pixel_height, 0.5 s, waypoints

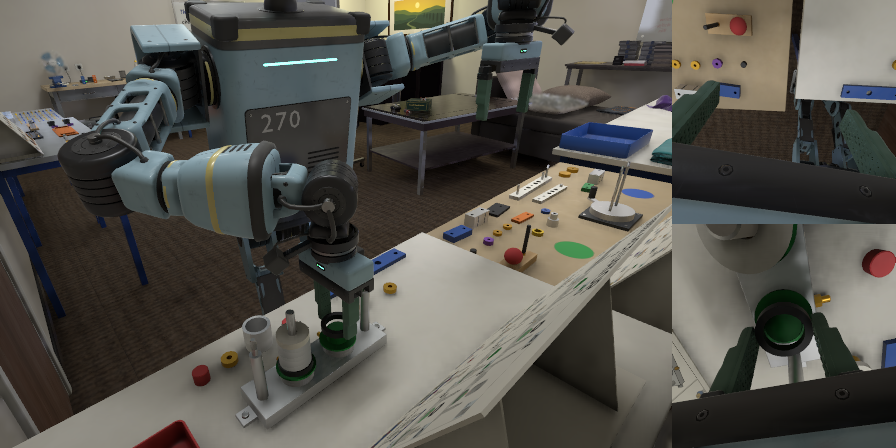R -15 389 456, 0 100 0, -65 -1 76, 49. L 326 149 781, 0 100 0, -86 0 -51, 110. Base. Camera 462, -2 45 90, 100 4 0

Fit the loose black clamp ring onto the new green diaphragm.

R336325061500500500490 L502109313 B500500500
